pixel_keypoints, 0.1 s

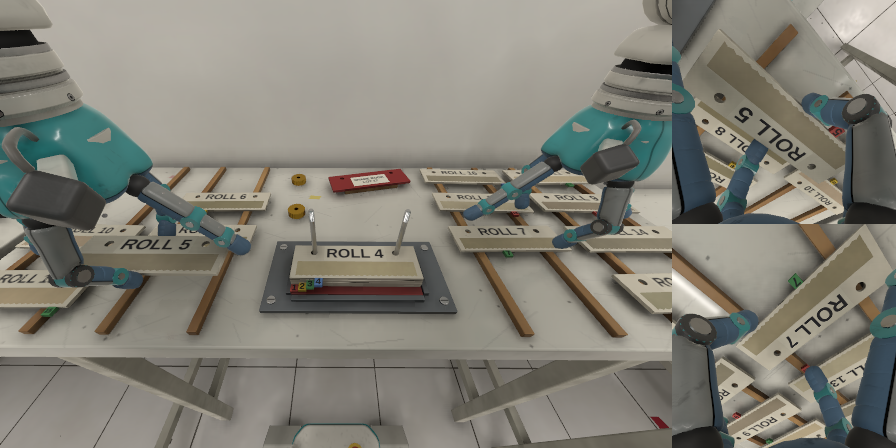R 258 -7 281, 0 74 68, -1 -68 74, 56, tips 0 -35 123, 93 0 111, 0 35 123, -93 0 111. L -180 27 215, 0 73 68, 0 68 -73, 42, tips 0 27 123, 91 0 113, 0 -28 123, -92 0 112. Base. Head 0 43. Camera 234, 0 -73 -68

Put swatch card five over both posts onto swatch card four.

R787340501729526494683462506t500500500i504500496m500499500r496500496 L166196233296521354330464332t500493498i496500503m500509498r505500504 B500500500
